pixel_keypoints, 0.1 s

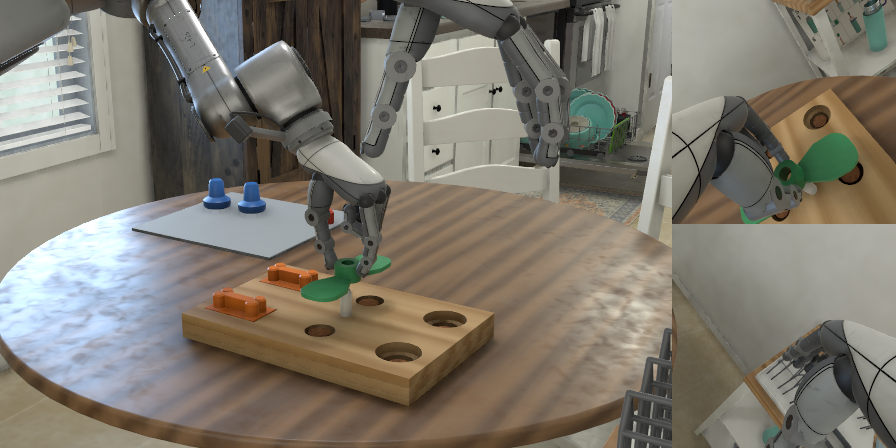R 89 -61 670, 0 95 30, 99 5 -15, 104, tips 9 -10 133, 25 112 135, 7 113 135, -11 113 131. L 13 45 1089, 0 95 30, -86 -16 48, 15, tips 15 -29 134, 16 -72 135, 7 -49 67, -11 -46 60. Base. Camera 470, -1 -95 -30

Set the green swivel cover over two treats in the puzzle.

R626130501535369501704378501t500500500 L511412502503557498518561504t501487497i502513496m500500500r500500500 B500500500
